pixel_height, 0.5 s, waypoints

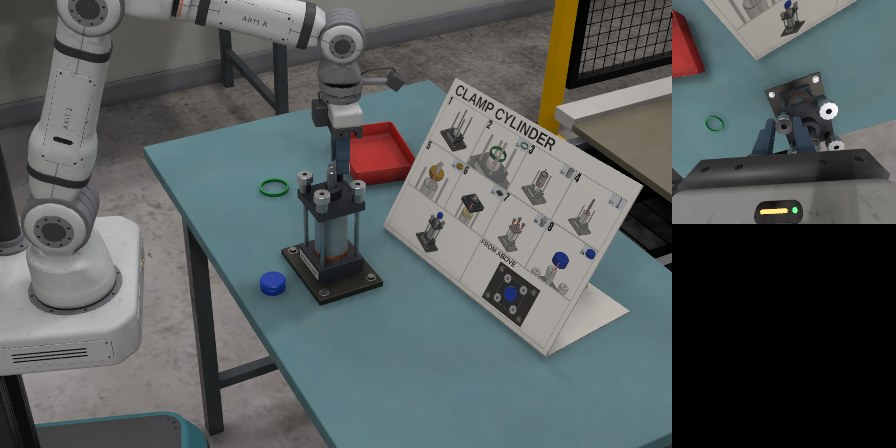R 8 832 1346, -1 100 0, 21 0 -98, 26. Camera 1027, 0 58 81, 100 0 0

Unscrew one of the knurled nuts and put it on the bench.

R339161195500360500490
